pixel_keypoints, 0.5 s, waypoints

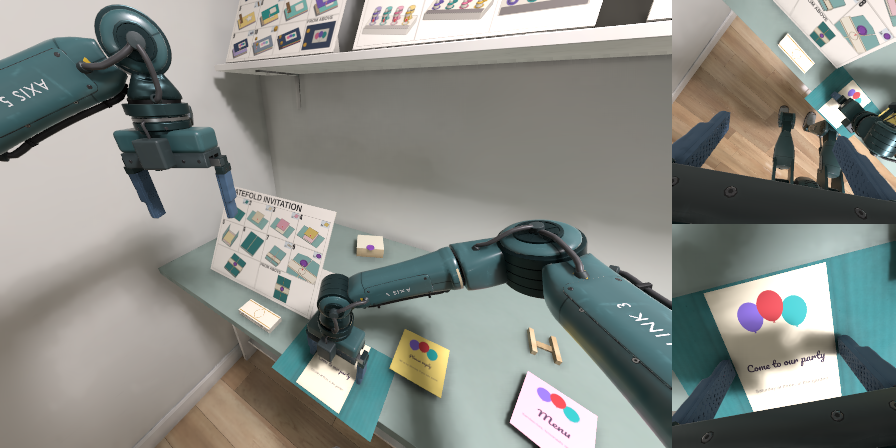R -1 309 504, 0 87 50, 85 26 -45, 110. L -230 -24 362, 0 87 50, 100 0 0, 110. Base. Camera 533, 0 -87 -50

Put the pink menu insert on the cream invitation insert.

R524638420495671436549723420 L330358501 B500500500
